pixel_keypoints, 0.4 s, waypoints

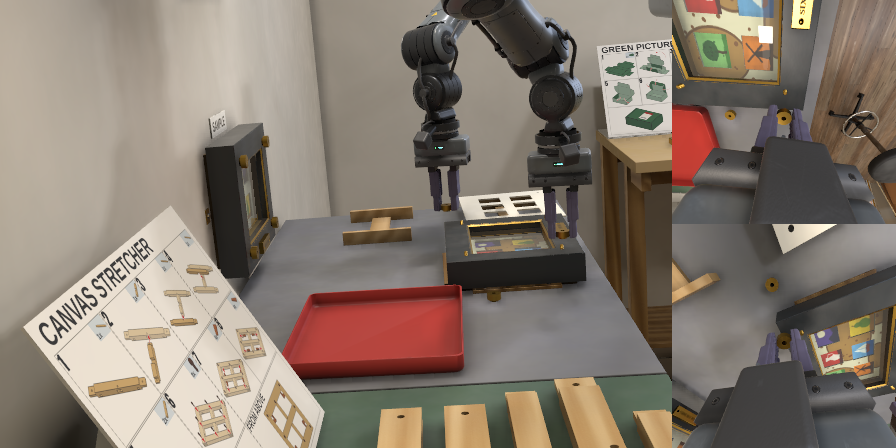R 203 -38 1814, 10 97 22, 95 -3 -30, 21. L 354 8 1541, 10 97 22, 97 -4 -23, 21. Base. Camera 1349, -10 -97 -22

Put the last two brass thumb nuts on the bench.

R585373513587466514592469511 L723399478731516476722513481 B500500500
